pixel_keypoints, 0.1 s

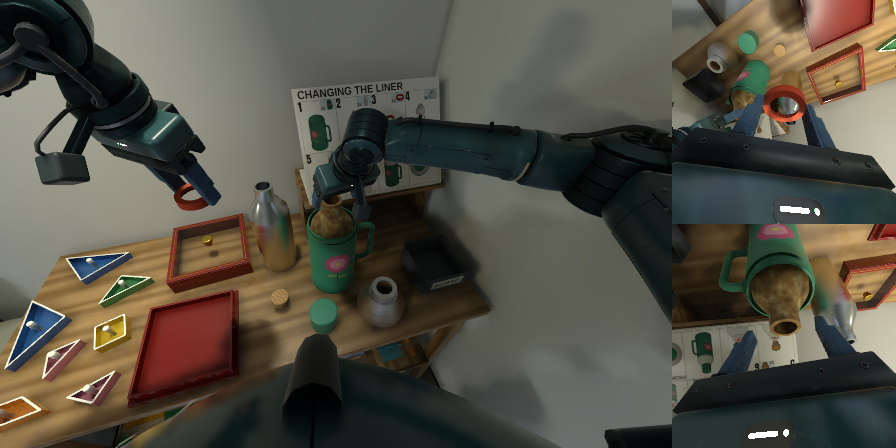R -1 -58 556, -21 31 93, -90 31 -31, 81. L -207 -49 372, 10 52 85, -92 -28 28, 54. Base. Camera 677, 0 -71 -71

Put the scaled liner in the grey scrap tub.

R513418504519450503477469503 L292342497342442493373457503 B500500500
